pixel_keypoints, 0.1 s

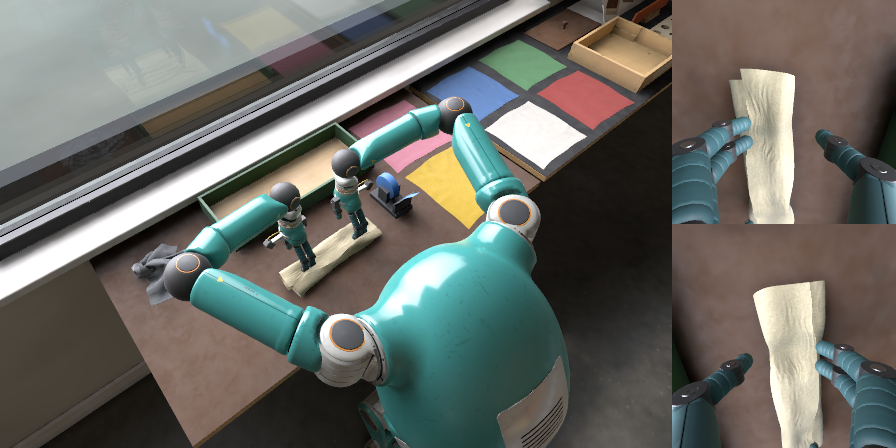R 35 0 1315, 5 64 77, 61 59 -53, 69, tips 0 -43 146, 12 42 147, -12 42 146. L -105 85 1256, 6 63 77, -61 -59 53, 70, tips 0 44 146, 12 -44 146, -12 -43 147. Base. Camera 1119, -2 -60 -80

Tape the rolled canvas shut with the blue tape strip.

R511456497502483499522513497t500499500i500501500m500501500 L455505497451528499471562497t500501500i500501500m500499500 B500500500
